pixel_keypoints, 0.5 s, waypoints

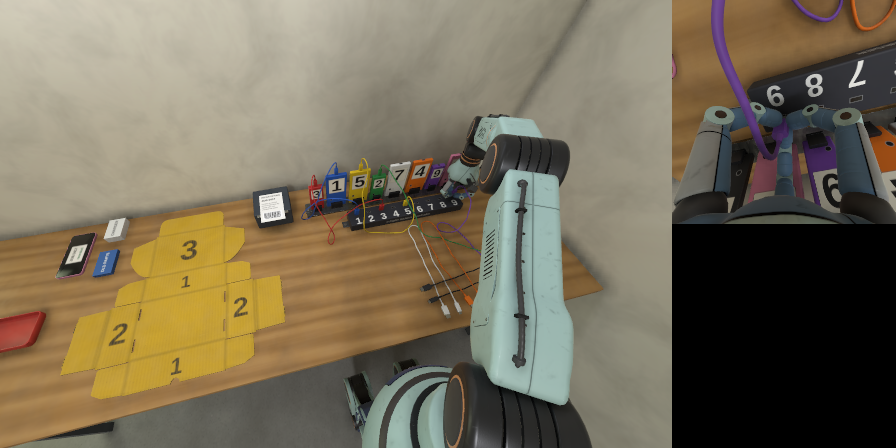R 411 -101 912, -2 63 78, -84 -43 32, 7, tips 0 -11 131, 7 7 130, -10 7 130. Base. Camera 1509, 0 -58 -82

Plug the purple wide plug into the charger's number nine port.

R626423513614462516610459512t500504497i494497495m510495492 B500500500
